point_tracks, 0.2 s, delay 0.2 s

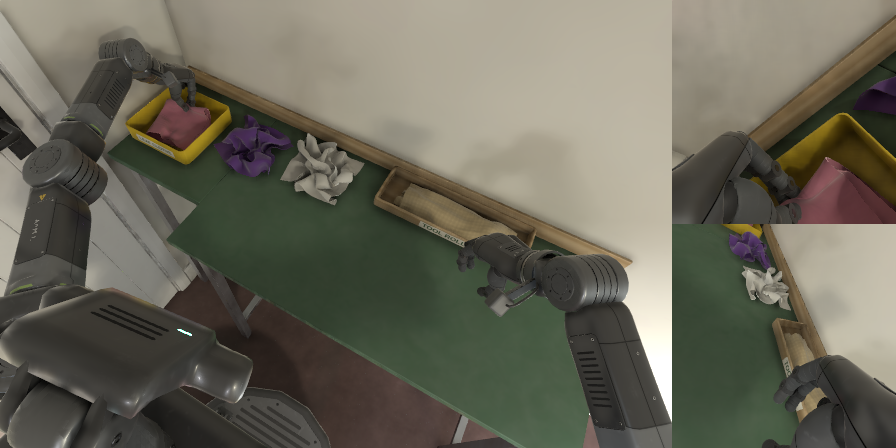R 250 96 700, -4 53 85, -36 -80 48, 36, tips 16 21 124, 24 73 125, 6 72 125, -10 40 66, -21 39 59. L -391 -319 1036, -4 53 85, -51 72 -47, 0, tips 15 -34 125, 23 -48 125, 8 -49 126, -10 -43 56, -22 -42 51. Base. Camera 775, 4 -52 -85
0: (501.0, 244.3, 0.598)
1: (482.7, 290.3, 0.686)
2: (466.2, 263.2, 0.713)
3: (0.016, 0.021, 0.124)
4: (0.024, 0.073, 0.125)
5: (0.006, 0.072, 0.125)
6: (-0.010, 0.040, 0.066)
7: (-0.021, 0.039, 0.059)
10: (173.8, 63.3, 0.934)
11: (185.2, 105.0, 1.031)
12: (190.4, 100.7, 1.041)
13: (0.015, -0.034, 0.125)
14: (0.023, -0.048, 0.125)
15: (0.008, -0.049, 0.126)
16: (-0.010, -0.043, 0.056)
17: (-0.022, -0.042, 0.051)
base: (0.000, 0.000, 0.000)

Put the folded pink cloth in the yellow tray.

0: (501.1, 244.3, 0.598)
1: (482.7, 290.3, 0.687)
2: (466.1, 263.1, 0.713)
3: (0.015, 0.022, 0.124)
4: (0.024, 0.072, 0.125)
10: (173.8, 63.9, 0.936)
11: (185.3, 105.4, 1.033)
12: (190.4, 101.0, 1.043)
13: (0.016, -0.048, 0.120)
14: (0.022, -0.044, 0.123)
15: (0.006, -0.044, 0.122)
16: (-0.011, -0.043, 0.057)
17: (-0.021, -0.041, 0.051)
